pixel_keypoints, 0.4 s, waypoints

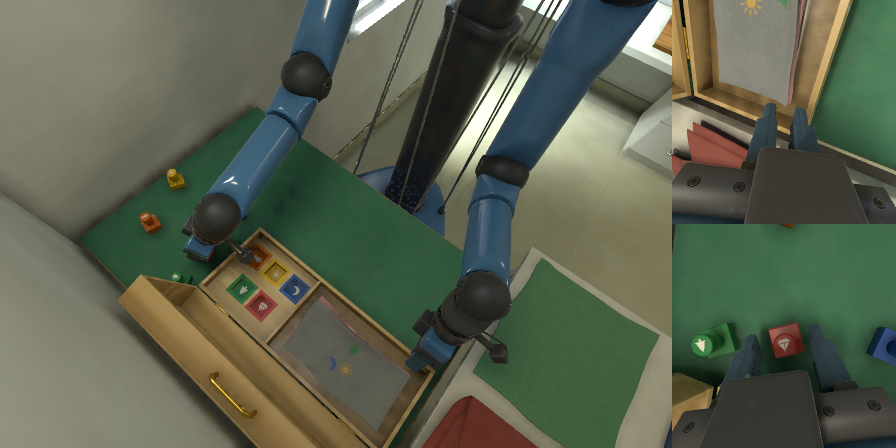R -307 48 798, -46 28 84, 31 -83 45, 50. L 155 259 678, -28 68 68, 57 -45 69, 18. Base. Camera 804, 6 -46 -89

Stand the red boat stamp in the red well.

R374511513362540523369523500 L610655500 B500500500
